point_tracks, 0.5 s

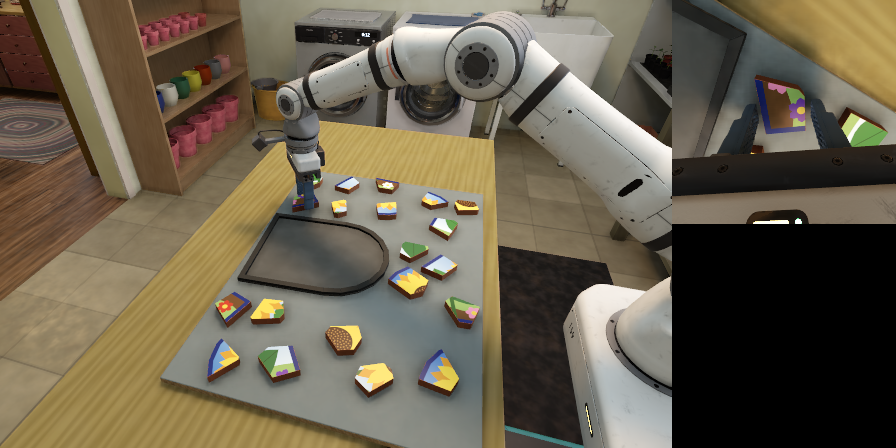R -70 -62 929, 1 80 60, -32 -56 76, 53. Camera 539, -1 -80 -60
0: (301.0, 147.0, 0.857)
1: (308.5, 204.0, 0.901)
2: (300.0, 187.5, 0.956)

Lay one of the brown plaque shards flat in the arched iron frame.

0: (301.0, 146.5, 0.856)
1: (307.6, 202.1, 0.905)
2: (300.6, 188.5, 0.951)
